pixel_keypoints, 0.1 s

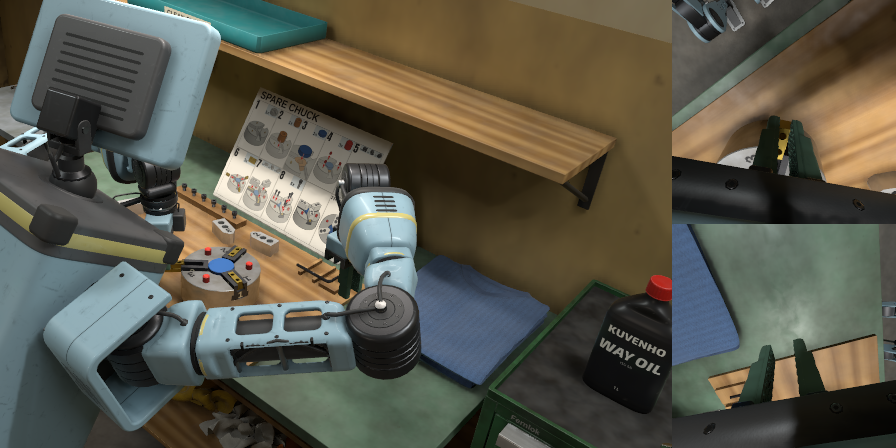R 26 114 1271, -11 86 50, -67 30 -67, 22. L -340 74 1419, -4 86 50, -7 -51 86, 11. Base. Camera 893, 11 -86 -50

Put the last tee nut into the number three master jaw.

R522508500 L329476499332549495331557502 B500500500
